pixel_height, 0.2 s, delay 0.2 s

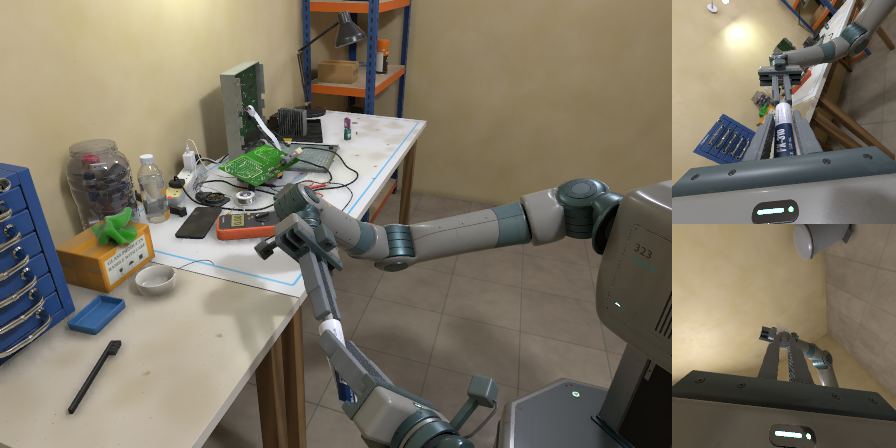R -10 439 533, 23 20 -95, 56 77 30, 15. L 7 447 472, -48 9 87, 66 69 29, 35. Camera 586, 0 48 88, 100 -1 0

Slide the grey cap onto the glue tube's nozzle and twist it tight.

R326314147500500500495 L338346140500500500496
